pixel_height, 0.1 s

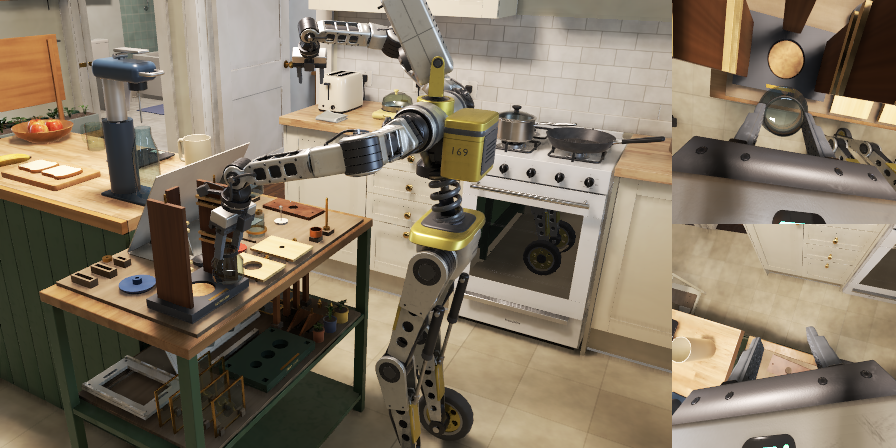R -81 353 2126, 2 82 57, 100 0 -3, 60. L -255 632 1350, -22 97 14, 52 -1 85, 51. Base. Camera 804, 0 38 92, 100 -1 0

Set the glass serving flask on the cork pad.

R310078451500500500500 L213249162499497500490 B500500500
